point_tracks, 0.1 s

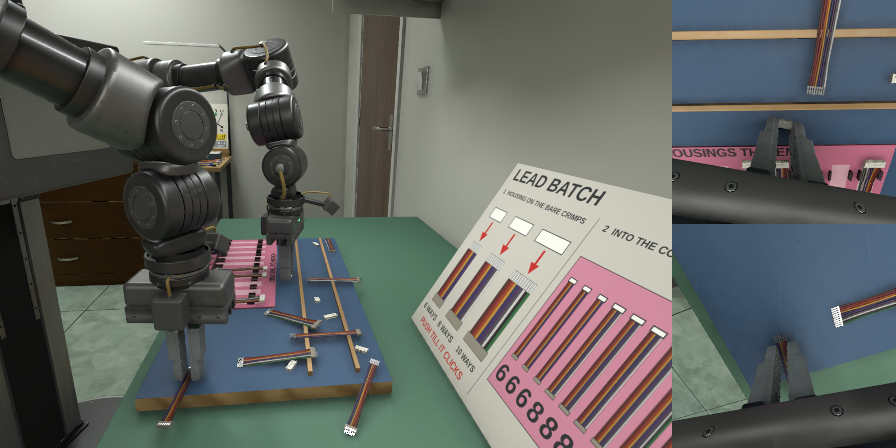R -179 175 482, -2 96 28, 100 2 2, 9. L -96 93 768, -3 96 28, -11 27 -96, 14. Camera 339, 2 -96 -28
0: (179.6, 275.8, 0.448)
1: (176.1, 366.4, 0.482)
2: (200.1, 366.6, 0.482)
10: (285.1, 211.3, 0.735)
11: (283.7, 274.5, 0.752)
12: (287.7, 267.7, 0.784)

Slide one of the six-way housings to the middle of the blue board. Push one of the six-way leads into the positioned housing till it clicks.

0: (179.5, 276.0, 0.448)
1: (179.8, 366.5, 0.482)
2: (196.4, 366.7, 0.482)
10: (285.2, 209.8, 0.734)
11: (284.6, 271.8, 0.758)
12: (286.9, 267.8, 0.777)
